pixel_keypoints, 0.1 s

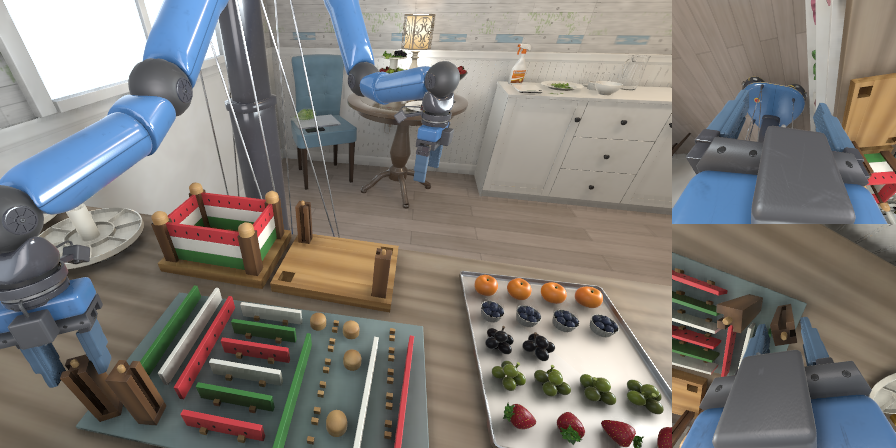R -357 198 447, 7 91 41, -94 20 -27, 46. L 243 -146 861, 1 82 57, -55 48 -68, 94. Base. Camera 539, -1 -82 -57

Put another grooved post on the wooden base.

R205606500255706488233715513 L597351500 B500500500
